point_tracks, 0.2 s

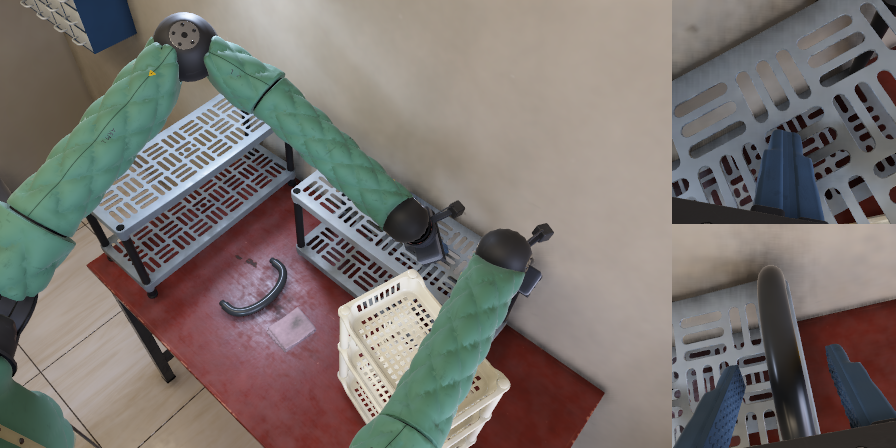R 343 104 1085, 34 25 90, 73 53 -43, 60. L 231 54 1203, 49 30 82, 14 90 -42, 0. Camera 1234, 0 -62 -78
0: (505.8, 264.6, 0.976)
1: (492.2, 264.5, 1.102)
2: (527.8, 287.8, 1.068)
10: (421.0, 232.0, 1.105)
11: (442.2, 252.2, 1.198)
12: (440.1, 243.8, 1.207)

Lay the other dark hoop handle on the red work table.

0: (506.7, 264.8, 0.978)
1: (492.9, 264.7, 1.103)
2: (528.4, 288.0, 1.069)
10: (420.9, 234.8, 1.115)
11: (441.1, 255.3, 1.209)
12: (439.0, 246.9, 1.218)
